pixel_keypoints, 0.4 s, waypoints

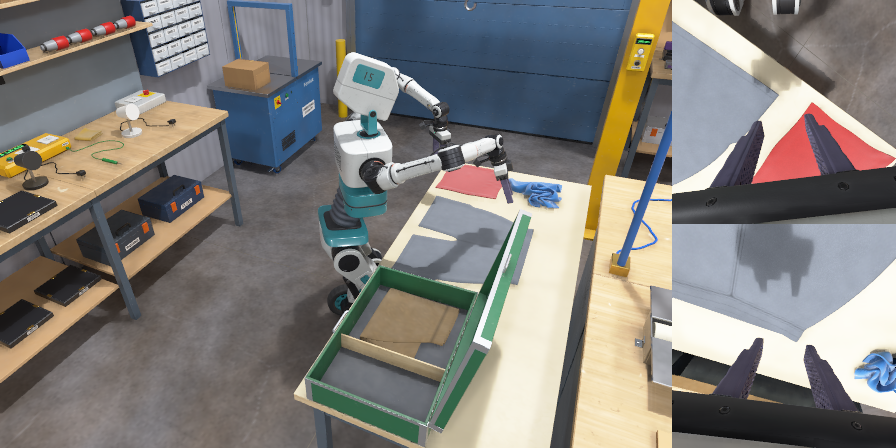R 731 -116 2093, 40 81 42, 25 -54 80, 56. L 493 -302 2379, 9 81 58, -29 -53 79, 56. Base. Camera 1319, -4 -82 -57

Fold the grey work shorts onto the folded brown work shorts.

R679462538688503534689489531 L607415516601443514608454515 B500500500
